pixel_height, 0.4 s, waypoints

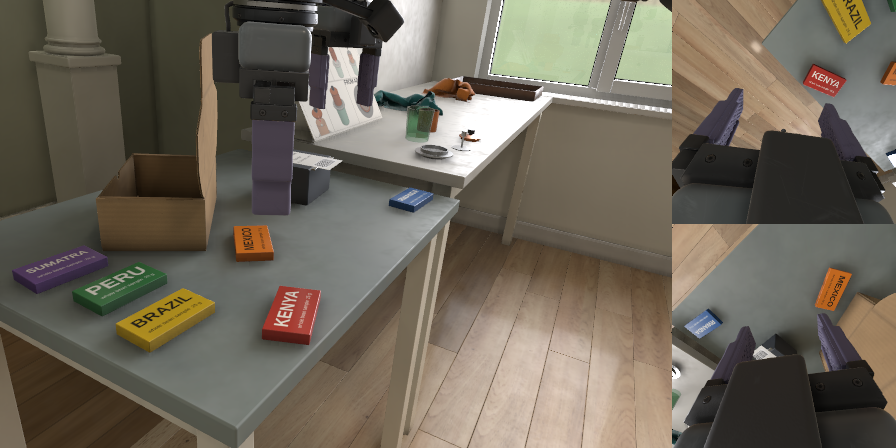R 18 120 754, 0 100 0, -80 0 -60, 78. L -45 135 406, 0 100 0, -12 0 99, 94. Base. Camera 357, 3 39 92, 100 -8 0

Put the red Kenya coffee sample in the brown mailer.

R341097238500500500500 L269177221500500500500 B510462630
